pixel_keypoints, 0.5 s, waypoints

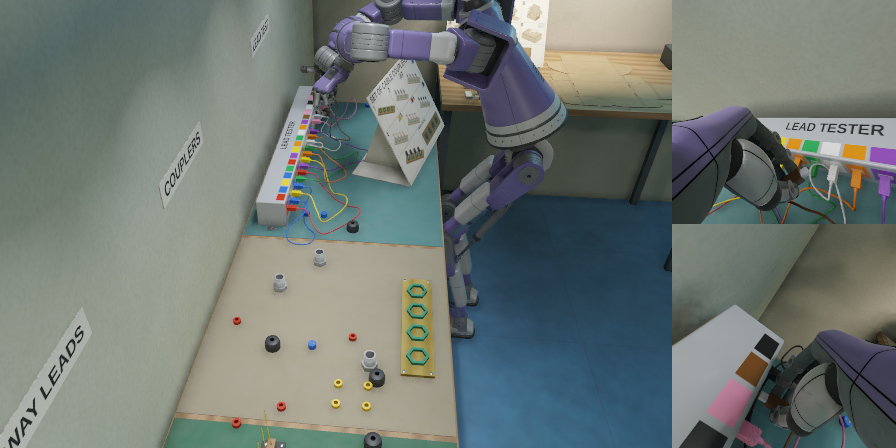R -32 -455 2100, 2 78 62, 7 -62 78, 8, tips 15 34 124, 24 57 125, 7 58 124, -10 43 56. L -34 -356 1795, -1 80 60, 79 -37 50, 8, tips 16 -35 124, 24 -57 125, 7 -58 125, -10 -43 55. Base. Camera 966, -1 -80 -60

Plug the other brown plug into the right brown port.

R489267501490315502490312498t502518494i498491496m500491496r500500500 L488277503491330502487333504t503480493i498511496m499509496r500501500 B500500500
